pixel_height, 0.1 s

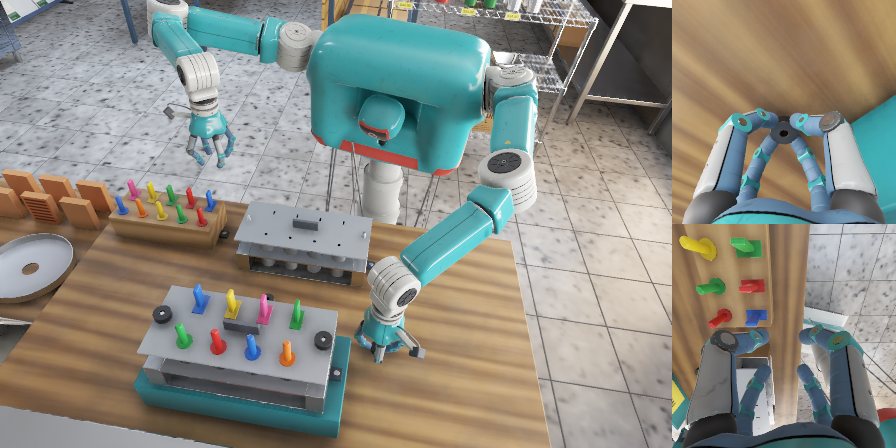R -262 626 844, 0 100 0, 81 0 58, 46, tips 0 -30 123, 30 0 123, 0 30 123, -30 0 123. L 126 789 444, 0 100 0, -15 0 -99, 22, tips 0 17 122, 17 0 122, 0 -18 122, -18 0 122. Camera 810, 4 70 71, 100 -5 0

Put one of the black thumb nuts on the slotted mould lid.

R213156185500500500501t500500500i500500500m500500500r500500500 L380336058500495500485t500481489i472500481m500527483r529500481
